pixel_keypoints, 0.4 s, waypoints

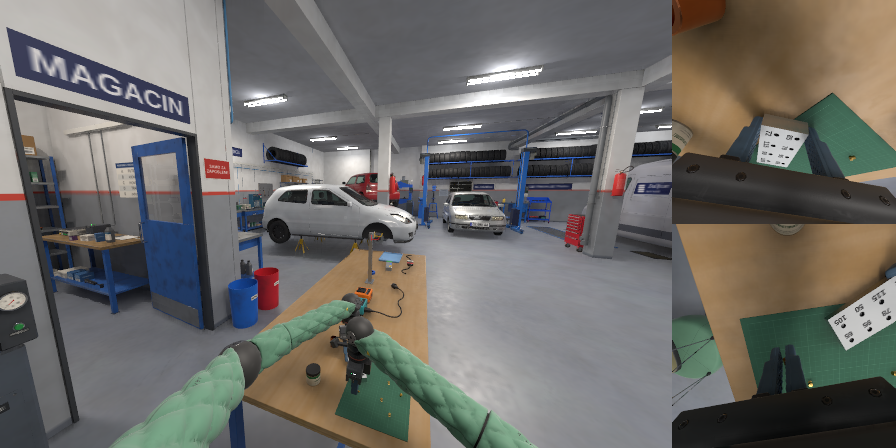R 62 539 737, -6 98 19, 28 -17 95, 6. L 75 546 919, 5 96 -27, 99 -2 10, 56. Camera 1560, 0 -99 -15

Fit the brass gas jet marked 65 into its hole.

R537699506520734545521728530 L515650500525696499509698501
